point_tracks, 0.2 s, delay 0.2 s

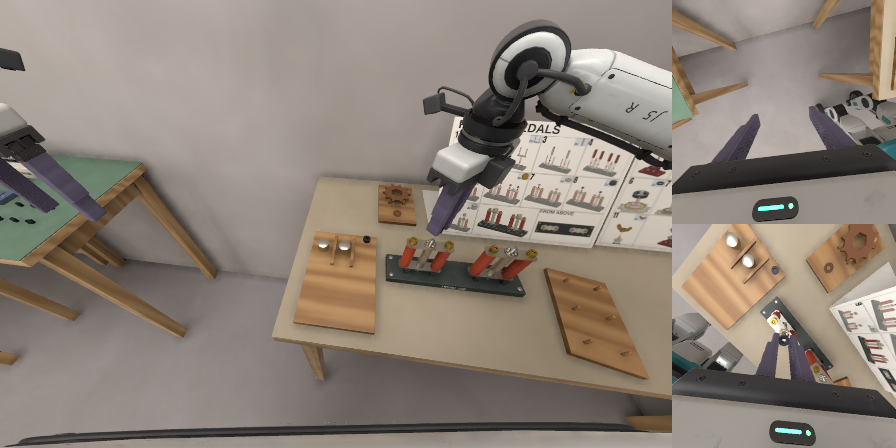R 197 2 428, -1 67 74, 83 -41 38, 18. L -459 -28 385, 0 66 75, 98 15 -13, 92. Base. Head -1 48. Camera 497, 0 -67 -75
0: (466.0, 171.0, 0.338)
1: (431.7, 228.0, 0.420)
2: (444.7, 219.7, 0.435)
10: (-13.2, 141.3, 0.295)
11: (95.2, 211.3, 0.378)
12: (41.9, 202.1, 0.393)
base: (0.000, 0.000, 0.000)
head: (-0.016, 0.842)

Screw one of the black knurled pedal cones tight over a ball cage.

0: (462.6, 178.8, 0.349)
1: (433.6, 231.1, 0.434)
2: (439.9, 226.4, 0.442)
10: (-12.9, 141.5, 0.296)
11: (95.3, 211.4, 0.378)
12: (42.0, 202.3, 0.393)
